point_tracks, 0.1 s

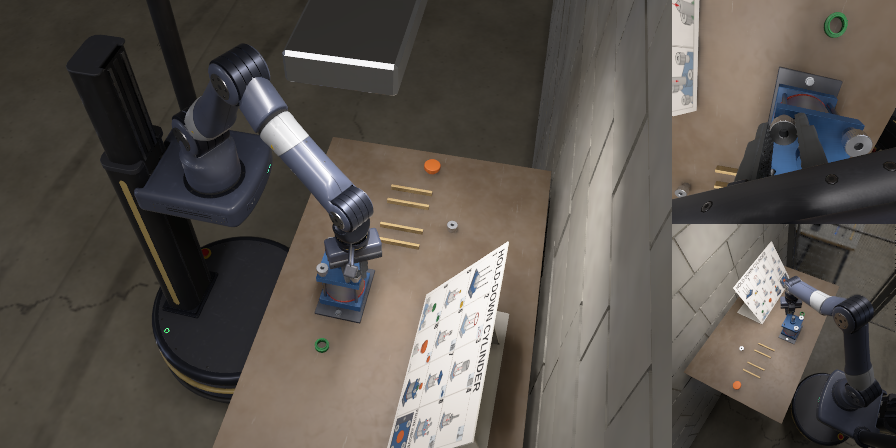R 41 108 1442, 6 61 79, -97 23 -10, 25. Base. Camera 1345, -5 -62 -78
0: (351.7, 240.3, 1.347)
1: (364.0, 270.6, 1.444)
2: (343.9, 275.5, 1.440)
base: (0.000, 0.000, 0.000)

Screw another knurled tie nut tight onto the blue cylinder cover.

0: (351.9, 240.4, 1.347)
1: (362.9, 274.3, 1.438)
2: (344.8, 271.7, 1.445)
